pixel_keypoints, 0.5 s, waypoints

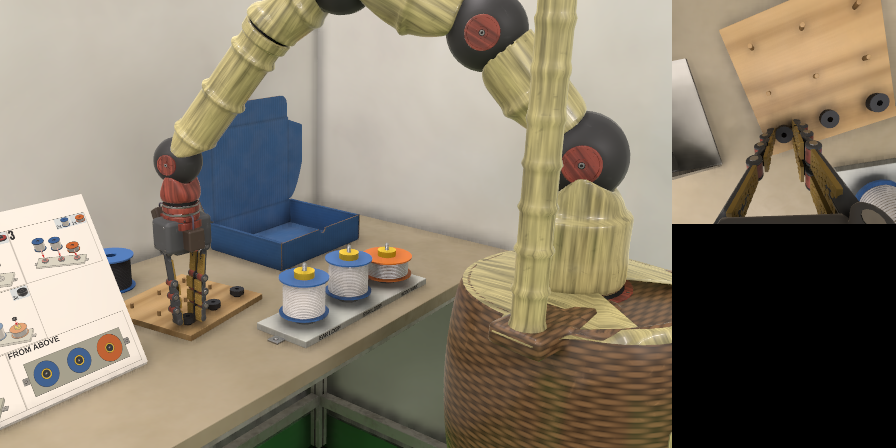R -270 157 1340, -1 95 30, 73 -20 66, 26. Base. Camera 596, 1 -95 -30

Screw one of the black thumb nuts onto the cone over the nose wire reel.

R348525498342622501359615495 B500500500
